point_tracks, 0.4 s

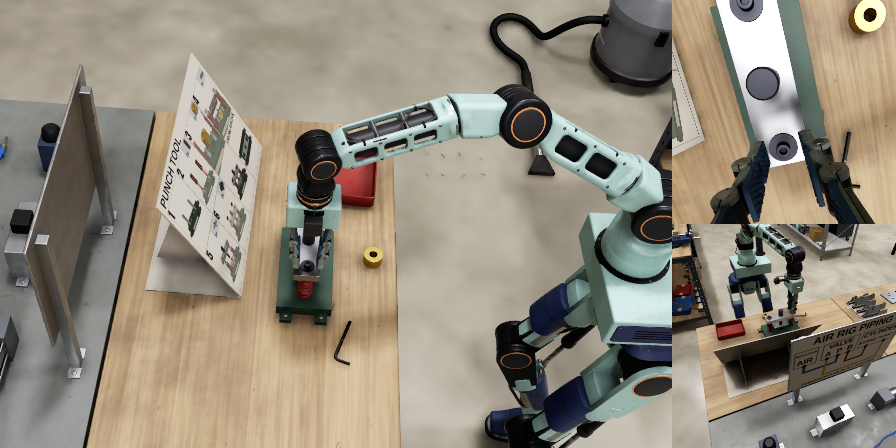R -52 64 1709, -8 63 77, 100 4 7, 32. Base. Camera 2410, 8 -63 -77
0: (311.4, 216.3, 1.616)
1: (293.9, 256.0, 1.707)
2: (321.3, 257.1, 1.711)
base: (0.000, 0.000, 0.000)

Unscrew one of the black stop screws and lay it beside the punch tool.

0: (311.4, 216.7, 1.614)
1: (298.9, 248.1, 1.719)
2: (316.2, 265.6, 1.696)
